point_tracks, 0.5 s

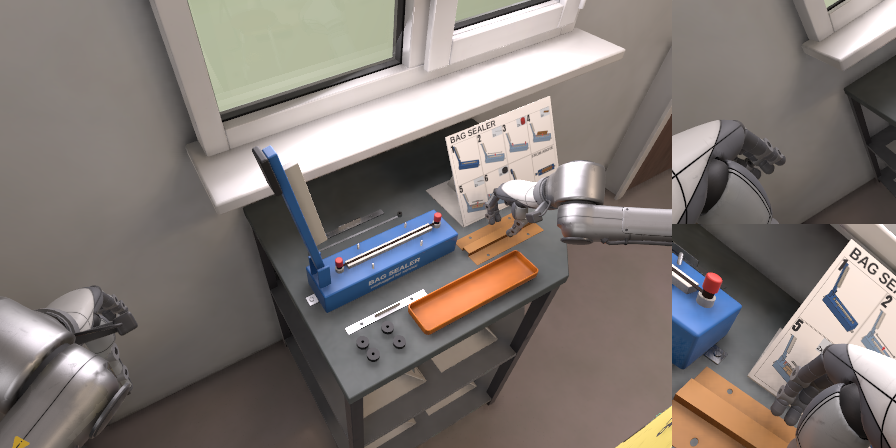R 378 1 990, 5 66 75, -47 -65 60, 30, tips 15 27 134, 26 73 135, 7 74 136, -11 43 71. L -293 165 598, 13 64 76, 47 63 -62, 104, tips 9 10 133, 25 -112 135, 6 -113 135, -11 -113 131. Base. Camera 1506, -5 -68 -73
0: (515.5, 185.2, 0.900)
1: (509.5, 230.9, 0.975)
2: (494.1, 216.5, 1.005)
3: (0.015, 0.027, 0.134)
4: (0.026, 0.073, 0.135)
5: (0.007, 0.074, 0.136)
6: (-0.011, 0.043, 0.071)
10: (68.7, 298.7, 0.507)
11: (128.6, 382.2, 0.560)
12: (113.5, 309.4, 0.636)
13: (0.009, 0.010, 0.133)
14: (0.025, -0.112, 0.135)
15: (0.006, -0.113, 0.135)
16: (-0.011, -0.113, 0.131)
base: (0.000, 0.000, 0.000)

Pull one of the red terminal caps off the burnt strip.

0: (516.1, 182.6, 0.895)
1: (511.9, 230.5, 0.966)
2: (492.8, 212.9, 1.003)
3: (0.013, 0.012, 0.136)
4: (0.023, 0.092, 0.138)
5: (0.005, 0.056, 0.121)
10: (68.6, 298.8, 0.507)
11: (128.6, 382.2, 0.559)
12: (113.5, 309.5, 0.636)
